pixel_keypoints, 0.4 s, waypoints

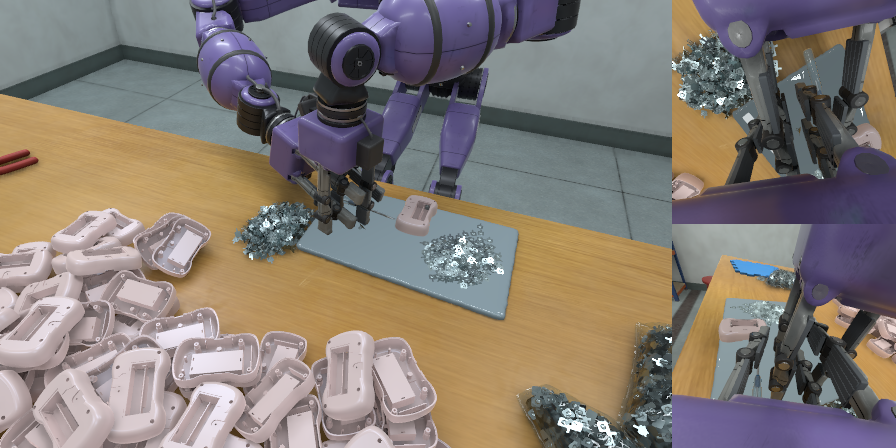R 38 -42 672, 70 62 -36, -69 44 -58, 44. L 3 -18 680, -3 75 67, 67 -48 57, 44. Camera 1193, 2 -78 -63

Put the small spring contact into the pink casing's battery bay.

R476397496542451496514477496 L503381500
